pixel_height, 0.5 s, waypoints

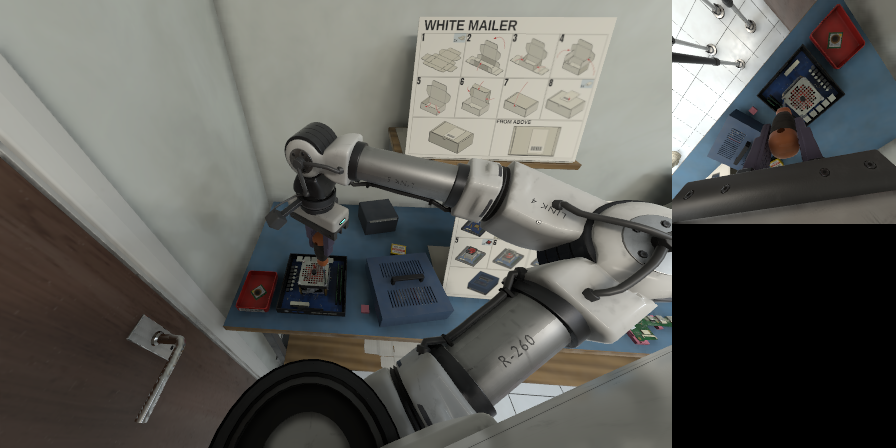R -33 383 317, 1 100 0, -81 0 59, 31. Base. Head -16 45. Camera 621, 0 71 71, 100 0 0

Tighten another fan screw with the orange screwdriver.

R320244236501635500490 E500500
